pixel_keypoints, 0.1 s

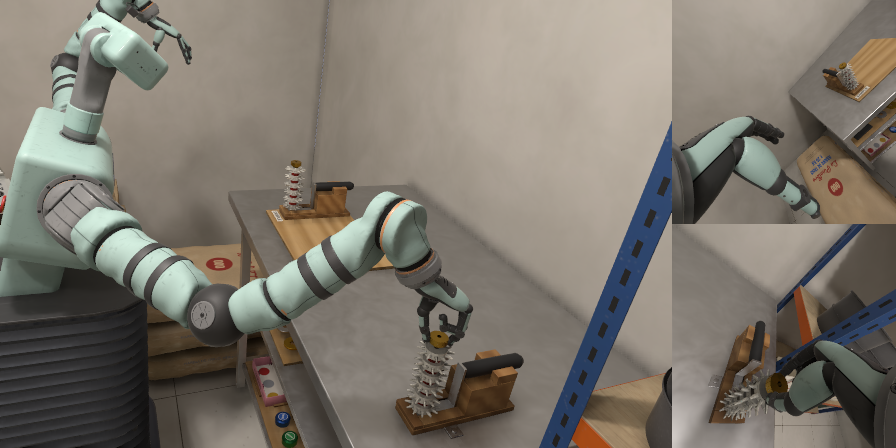R 154 170 751, -12 90 43, 98 17 -8, 12, tips 12 22 104, 14 56 105, 5 37 59. L -469 -464 1420, -12 90 43, -92 7 -39, 81, tips 13 10 103, 18 -89 104, 3 -89 105. Base. Camera 619, 11 -90 -43

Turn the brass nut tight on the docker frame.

R619564500589664500613671500t502497500i498504500m500500499 L333186500 B500500500
